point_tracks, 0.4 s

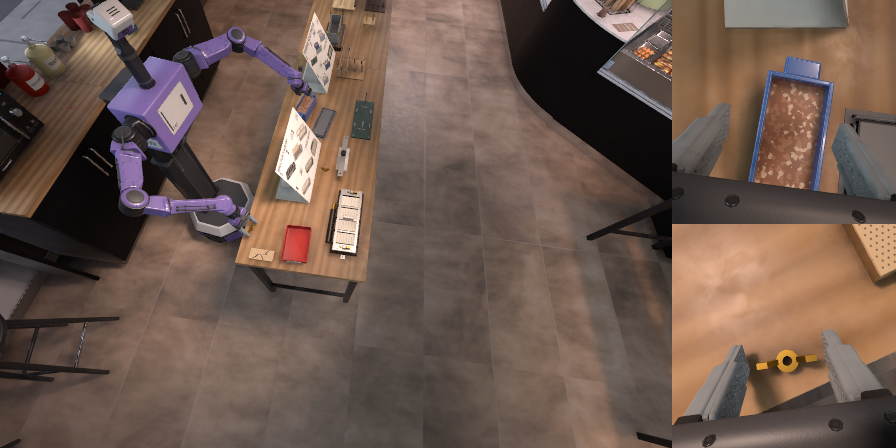R -440 20 1451, 40 55 73, -40 82 -40, 68. L -199 -811 1738, 14 -5 99, 94 33 -11, 94. Base. Camera 1367, 4 -42 -91
0: (234.7, 213.6, 1.363)
1: (254.4, 219.9, 1.469)
2: (245.5, 234.0, 1.434)
10: (297.8, 83.8, 1.619)
11: (311.5, 94.9, 1.731)
12: (294.5, 89.8, 1.744)
base: (0.000, 0.000, 0.000)

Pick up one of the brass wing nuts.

0: (234.6, 213.6, 1.363)
1: (254.4, 219.9, 1.469)
2: (245.5, 234.0, 1.434)
10: (301.0, 83.2, 1.619)
11: (314.2, 94.4, 1.732)
12: (297.2, 89.1, 1.743)
